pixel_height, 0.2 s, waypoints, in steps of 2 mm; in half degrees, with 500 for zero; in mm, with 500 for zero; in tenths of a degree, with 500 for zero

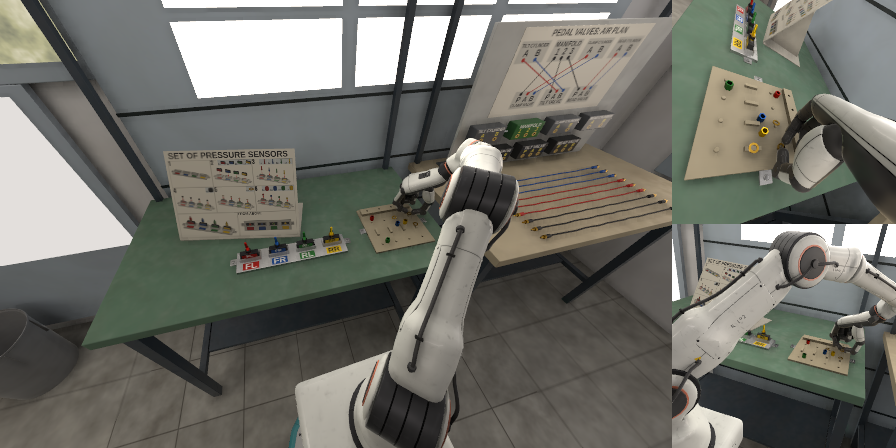R 281 615 691, -2 100 0, -96 -2 28, 1, tips 24 50 154, 26 82 157, 9 63 93, -14 59 83, -31 58 75. Base. Camera 1492, 0 70 72, 100 0 0

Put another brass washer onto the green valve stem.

R407208452500501500499t501502499i500497499m500499502r500500501l500500501 B500500500
